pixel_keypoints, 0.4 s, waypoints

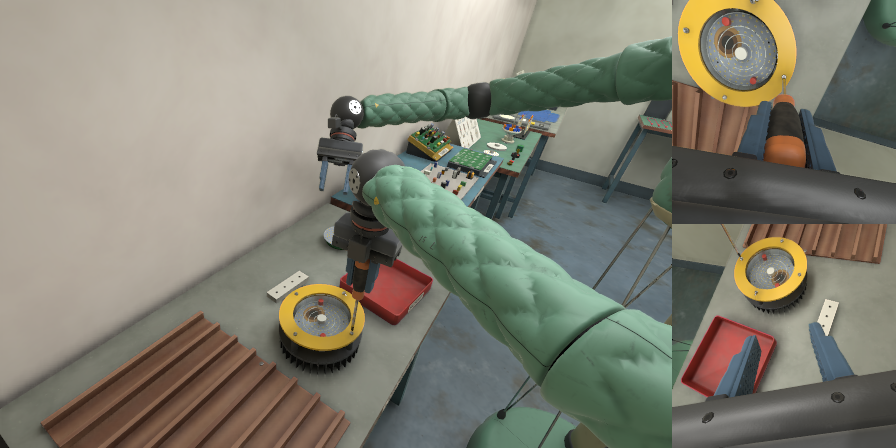R -5 -92 879, -16 96 -22, -99 -15 6, 50. L 45 106 646, -9 84 53, 88 32 -35, 27. Base. Camera 658, 9 -84 -53

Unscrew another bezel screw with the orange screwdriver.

R505379500511447500483441499 L532502499525589499522578499 B500500500
